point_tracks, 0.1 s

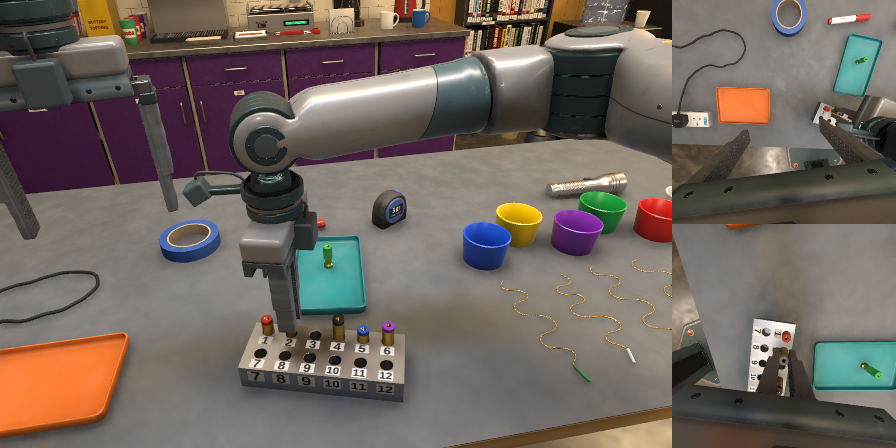R -63 125 584, 4 85 53, 15 -53 84, 15. L -249 -15 462, 4 85 53, 94 -21 27, 128. Camera 481, -4 -84 -53
0: (278.7, 242.4, 0.520)
1: (285.3, 325.3, 0.569)
2: (291.4, 306.9, 0.598)
10: (58.7, 96.6, 0.398)
11: (173.4, 195.9, 0.482)
12: (22.4, 224.1, 0.442)

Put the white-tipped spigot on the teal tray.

0: (276.9, 215.7, 0.504)
1: (285.4, 299.3, 0.559)
2: (289.0, 289.0, 0.576)
10: (59.1, 96.4, 0.398)
11: (173.6, 195.8, 0.482)
12: (22.6, 223.9, 0.442)
